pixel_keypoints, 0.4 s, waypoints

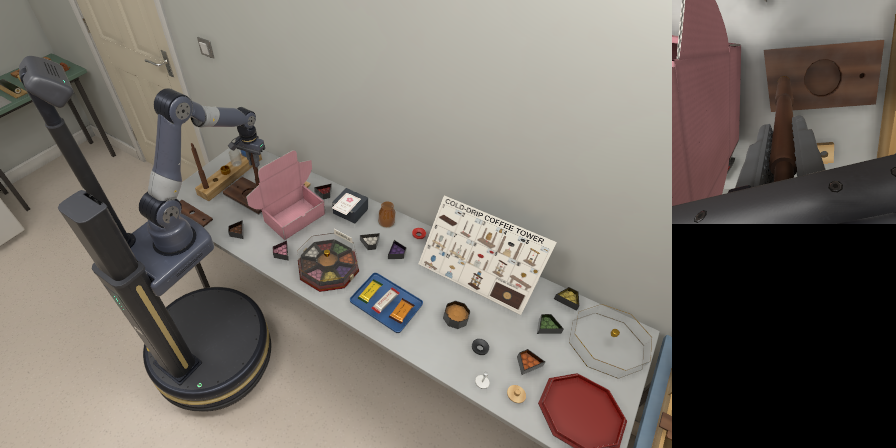R -346 -258 1939, 4 68 73, -91 -28 31, 19. Base. Camera 1476, -4 -68 -73

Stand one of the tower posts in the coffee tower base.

R413373501424409500413405502
